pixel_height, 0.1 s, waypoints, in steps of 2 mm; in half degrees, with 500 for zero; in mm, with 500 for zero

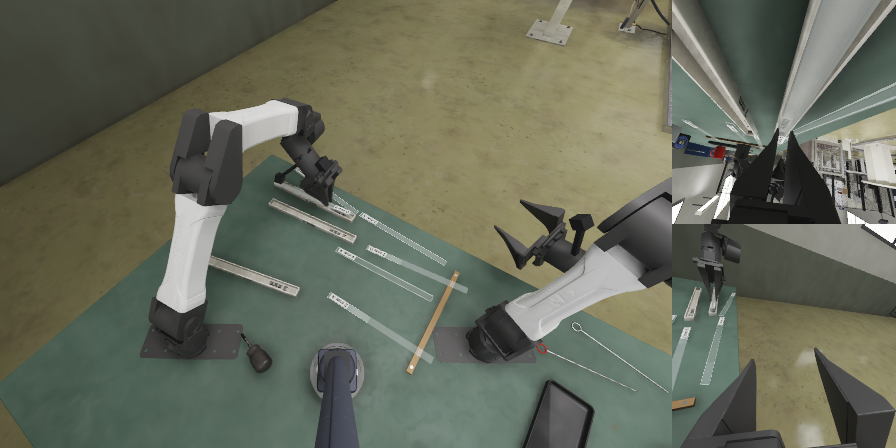R 379 503 375, -53 21 82, 69 -44 57, 75. L -25 604 503, 57 74 -36, 53 0 85, 14. Camera 1435, 0 82 58, 100 0 0

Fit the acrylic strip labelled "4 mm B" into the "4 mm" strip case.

R511216466 L325200415500500500490
